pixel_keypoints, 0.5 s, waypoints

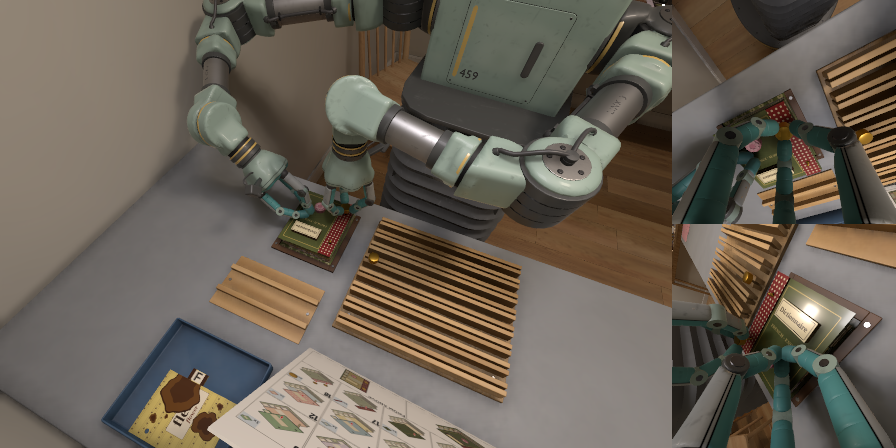R -65 -30 686, 67 65 37, -63 21 75, 0, tips 0 -10 147, 6 1 147, -6 0 147. L 20 -39 671, -2 58 81, 93 30 -20, 15, tips 0 16 146, 14 -7 146, -14 -7 145. Base. Camera 588, 2 -59 -81

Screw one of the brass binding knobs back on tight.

R427418503471476504466480504t500505497i495499497m505500497 L512410507514476507505471503t500492496i488506494m512506494 B500500500
